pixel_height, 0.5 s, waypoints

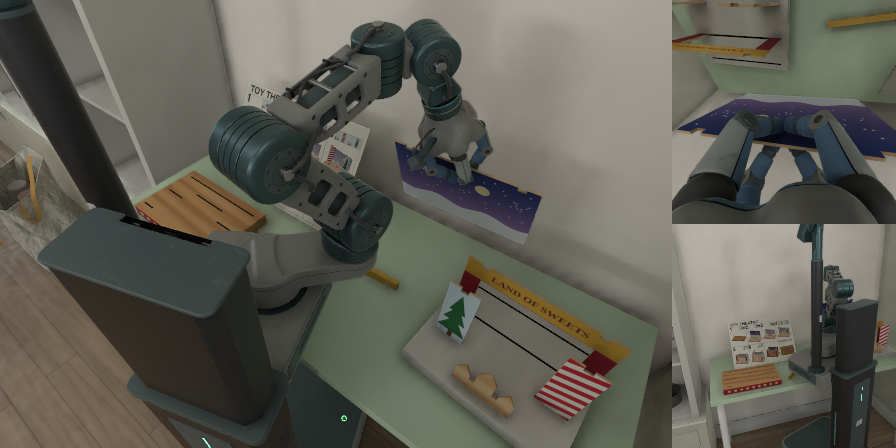R 237 456 592, 41 90 13, -10 -10 99, 4, tips 0 -11 156, 12 0 156, 0 12 157, -12 0 156. Base. Camera 809, 0 71 71, 100 0 0

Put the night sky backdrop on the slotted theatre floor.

R370126387527499520496t500519488i473500481m501469478r527500482 B500500500
